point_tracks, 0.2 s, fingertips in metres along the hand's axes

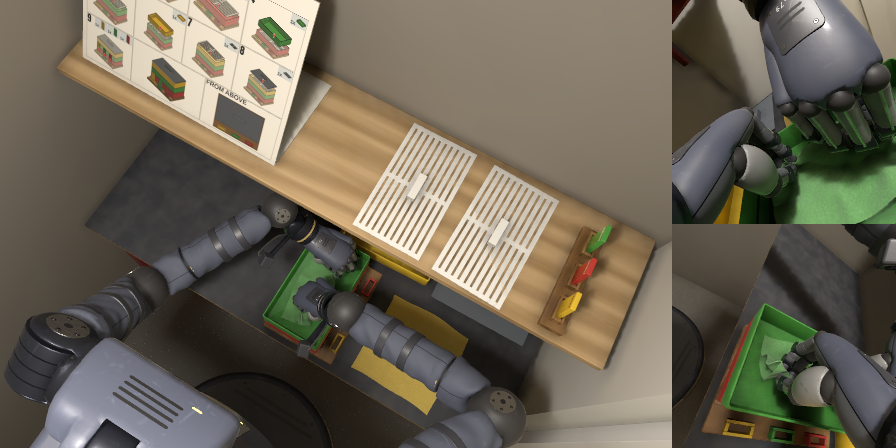R -46 198 1310, 10 45 89, -72 -58 38, 0, tips 17 51 121, 21 68 125, 4 59 125, -13 62 121, -27 64 109. L 10 108 1345, 22 46 86, -85 -34 40, 0, tips 14 -33 123, 21 -45 124, 4 -45 125, -12 -47 122, -28 -49 110. Base. Camera 2115, 3 -35 -94
0: (305.8, 295.1, 1.204)
1: (317.0, 317.3, 1.306)
2: (310.5, 311.4, 1.314)
3 thumb: (0.017, 0.051, 0.121)
4 index: (0.021, 0.068, 0.125)
5 middle: (0.004, 0.059, 0.125)
6 ring: (-0.013, 0.062, 0.121)
7 little: (-0.027, 0.064, 0.109)
10: (327.3, 249.0, 1.241)
11: (335.8, 269.9, 1.349)
12: (343.5, 273.3, 1.341)
13 thumb: (0.014, -0.033, 0.123)
14 index: (0.021, -0.045, 0.124)
15 middle: (0.004, -0.045, 0.125)
16 ring: (-0.012, -0.047, 0.122)
17 little: (-0.028, -0.049, 0.110)
base: (0.000, 0.000, 0.000)

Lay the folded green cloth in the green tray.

0: (305.5, 295.2, 1.207)
1: (317.1, 317.5, 1.309)
2: (310.6, 311.7, 1.317)
3 thumb: (0.016, 0.047, 0.122)
4 index: (0.021, 0.067, 0.124)
5 middle: (0.005, 0.059, 0.125)
6 ring: (-0.013, 0.063, 0.121)
7 little: (-0.027, 0.065, 0.109)
10: (327.3, 249.4, 1.244)
11: (335.8, 270.3, 1.352)
12: (343.5, 273.6, 1.344)
13 thumb: (0.015, -0.039, 0.122)
14 index: (0.021, -0.046, 0.124)
15 middle: (0.004, -0.049, 0.125)
16 ring: (-0.013, -0.051, 0.122)
17 little: (-0.029, -0.053, 0.110)
